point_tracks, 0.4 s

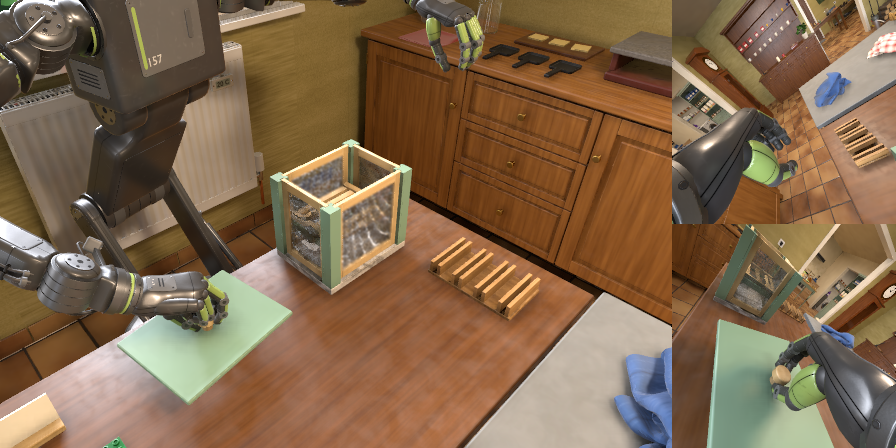R -214 156 839, 29 69 66, 88 -47 11, 20, tips 15 29 124, 24 65 125, 7 64 125, -10 41 57, -21 40 52. L 232 -313 1002, 25 89 38, -67 -12 73, 24, tips 16 -27 124, 21 -66 125, 4 -66 125, -13 -67 122, -28 -69 109. Base. Camera 720, -1 -80 -60
0: (167.3, 272.4, 0.759)
1: (193.2, 324.4, 0.837)
2: (215.4, 312.4, 0.841)
3: (0.015, 0.029, 0.124)
4: (0.024, 0.065, 0.125)
5: (0.007, 0.064, 0.125)
6: (-0.010, 0.041, 0.057)
7: (-0.021, 0.040, 0.052)
10: (443.5, -2.4, 0.956)
11: (444.6, 63.9, 1.018)
12: (463.7, 61.4, 0.985)
13: (0.016, -0.027, 0.124)
14: (0.021, -0.066, 0.125)
15: (0.004, -0.066, 0.125)
16: (-0.013, -0.067, 0.122)
17: (-0.028, -0.069, 0.109)
base: (0.000, 0.000, 0.000)

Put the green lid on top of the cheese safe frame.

0: (152.4, 217.3, 0.697)
1: (186.5, 276.5, 0.776)
2: (201.5, 268.5, 0.778)
3: (0.017, 0.046, 0.118)
4: (0.022, 0.055, 0.122)
5: (0.006, 0.055, 0.122)
6: (-0.011, 0.043, 0.056)
7: (-0.021, 0.041, 0.051)
10: (443.6, -2.4, 0.957)
11: (444.5, 63.9, 1.018)
12: (463.7, 61.4, 0.986)
13: (0.015, -0.027, 0.124)
14: (0.022, -0.066, 0.125)
17: (-0.027, -0.069, 0.109)
